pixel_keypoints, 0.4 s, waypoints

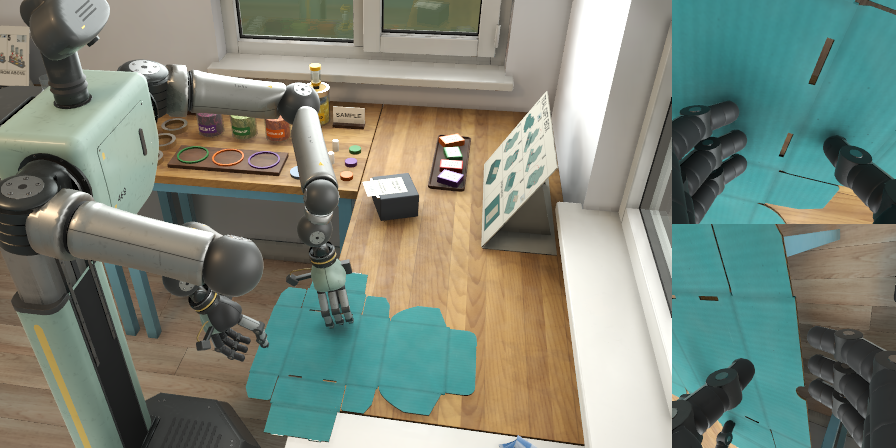R -186 264 1451, 53 67 52, -83 28 48, 40, tips 0 -32 145, 23 26 146, 0 26 146, -23 26 146. L 9 199 1558, 23 81 54, -1 -56 83, 57, tips 0 39 145, 23 -41 146, 0 -36 146, -23 -36 147. Base. Camera 1913, -3 -80 -60

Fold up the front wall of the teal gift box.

R383634533427673533409684529t500504500i500501500m500501500r500501500 L490569504502610506503645502t500500500i500503501m500497500r500498500 B500500500
